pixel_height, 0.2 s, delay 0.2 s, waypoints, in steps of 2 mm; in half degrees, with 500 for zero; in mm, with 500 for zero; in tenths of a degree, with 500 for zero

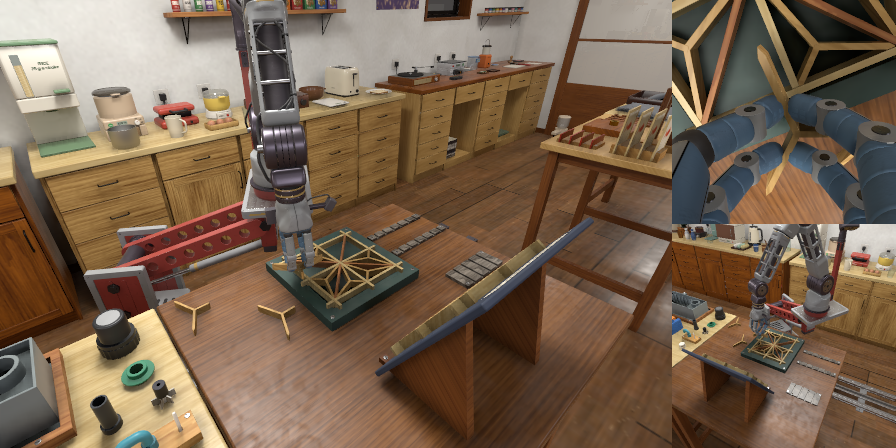R -92 459 632, 3 100 -3, 30 -4 -95, 0, tips 18 -6 147, 18 10 146, -18 9 147, -18 -8 147. Base. Camera 1335, -1 50 86, 100 2 0

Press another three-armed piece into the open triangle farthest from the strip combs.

R311257430501545497499t500513494i500481491m500480490r500520490 B500500501
